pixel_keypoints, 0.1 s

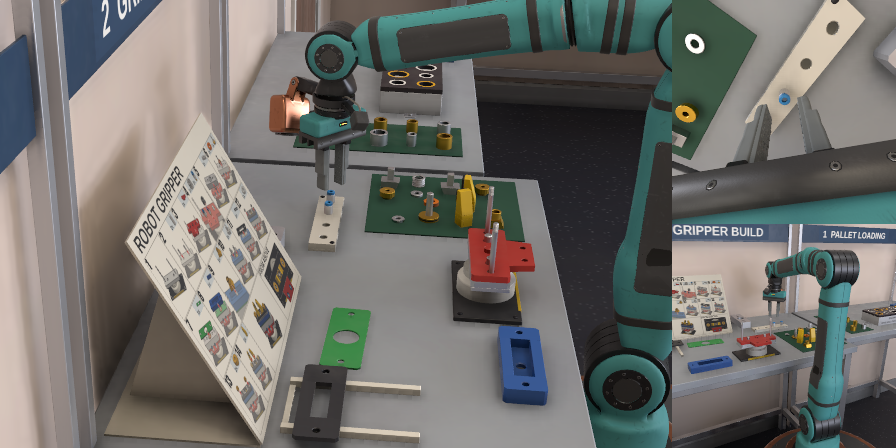R -8 -76 1818, -3 90 43, -73 27 -62, 29. Camera 798, 3 -90 -43

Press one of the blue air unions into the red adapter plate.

R493347506502440507481451506
